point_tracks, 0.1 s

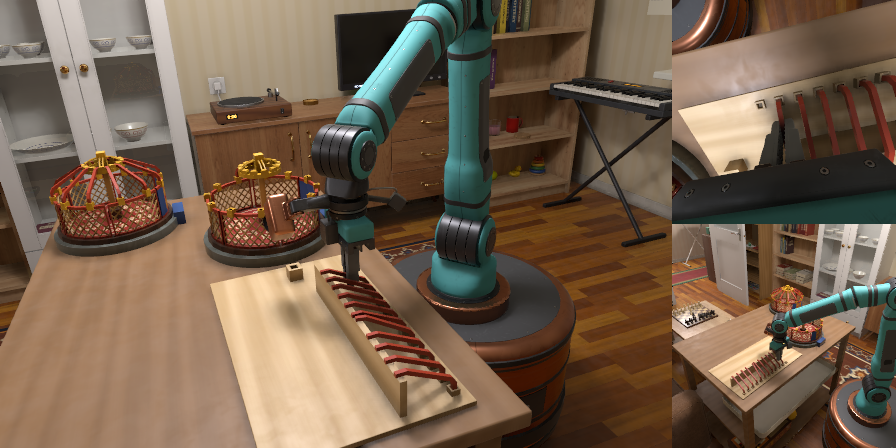R 26 92 885, 6 91 40, 35 36 -87, 5. Base. Camera 489, -6 -91 -40
0: (346.6, 212.4, 0.837)
1: (347.5, 272.5, 0.896)
2: (352.8, 278.9, 0.874)
base: (0.000, 0.000, 0.000)

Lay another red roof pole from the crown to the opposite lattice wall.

0: (345.9, 208.9, 0.835)
1: (347.4, 270.0, 0.892)
2: (351.7, 275.1, 0.875)
